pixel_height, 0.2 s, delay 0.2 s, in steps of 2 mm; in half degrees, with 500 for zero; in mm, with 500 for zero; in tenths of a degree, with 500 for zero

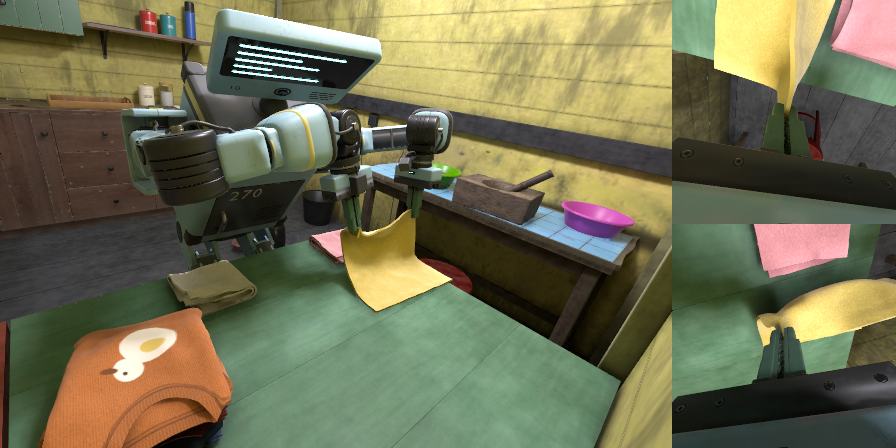R 76 293 662, 29 95 -8, 72 -16 67, 3. L 238 297 791, 7 99 -11, -64 13 76, 3. Base. Camera 1203, 5 41 91, 99 -12 0

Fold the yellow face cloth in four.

R355226455502501502497 L414214452505501504499 B500500500
